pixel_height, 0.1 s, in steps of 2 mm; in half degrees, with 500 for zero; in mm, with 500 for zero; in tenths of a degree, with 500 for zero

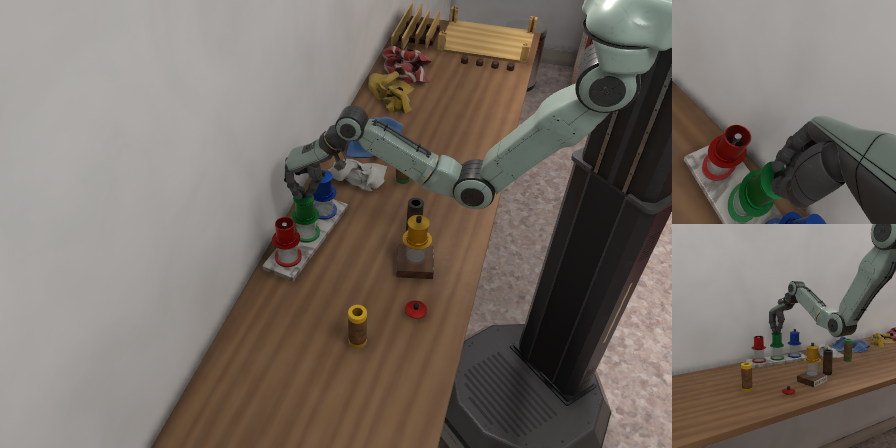R -119 1148 1289, -4 100 1, -98 -4 17, 4, tips 19 42 148, 31 67 150, 8 65 150, -13 52 68. Base. Camera 2180, -2 70 71, 100 3 0

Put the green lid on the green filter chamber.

R303188520500500499496t500509498i499495498m500497499r500499500
